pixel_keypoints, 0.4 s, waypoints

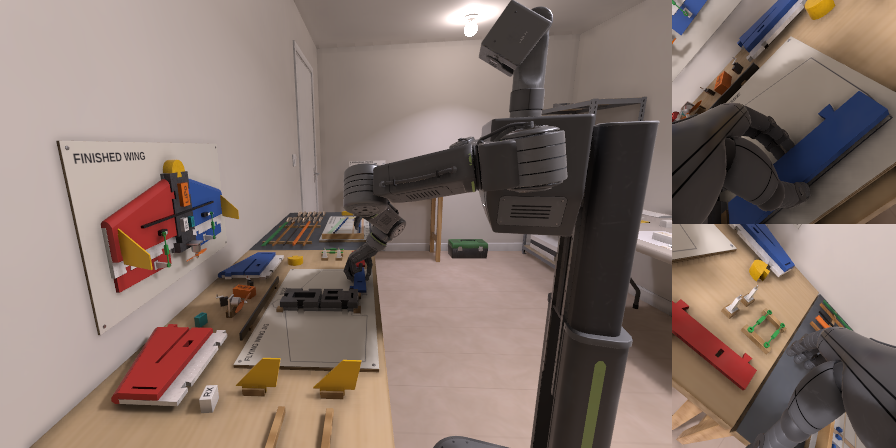R 138 14 1352, 3 97 23, -100 3 2, 81, tips 13 -14 102, 17 92 102, 4 93 104, -10 93 101, -24 92 83. L 74 167 1033, 4 97 23, 99 -2 -10, 32, tips 13 -16 105, 20 -61 105, 6 -61 105, -8 -35 51, -18 -34 46. Base. Camera 426, -3 -97 -23

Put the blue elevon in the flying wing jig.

R532461500i500500500m500500500r500500500l500501499 L521525501528580502516580500t500496500i500502500m500502500r500500500l500500500 B500500500
